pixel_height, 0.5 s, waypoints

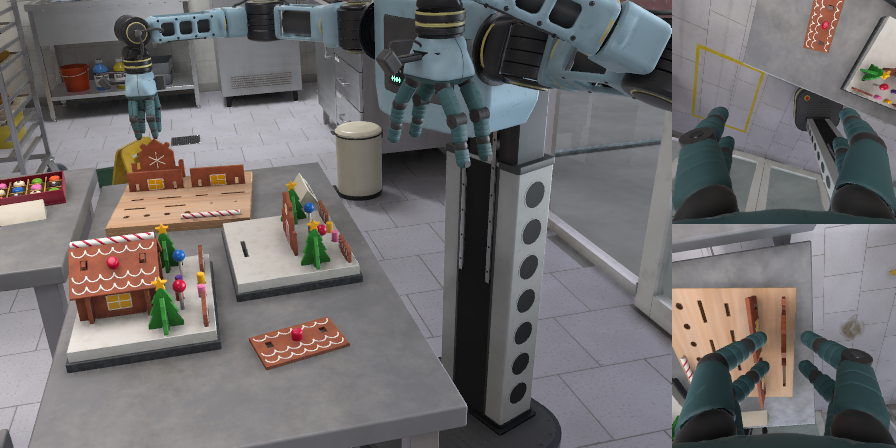R -450 418 1491, 0 100 0, -10 0 99, 34, tips 18 -25 131, 19 25 131, -19 25 131, -19 -25 131. L 119 262 824, 0 100 0, -56 0 83, 112, tips 19 66 131, 19 -66 131, -19 -66 131, -19 66 131. Base. Camera 563, -2 41 91, 100 4 0

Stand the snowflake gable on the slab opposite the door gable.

R149139122500500499489t500505500i500494500m500495500r500505500 L437141301500500500500 B500500500
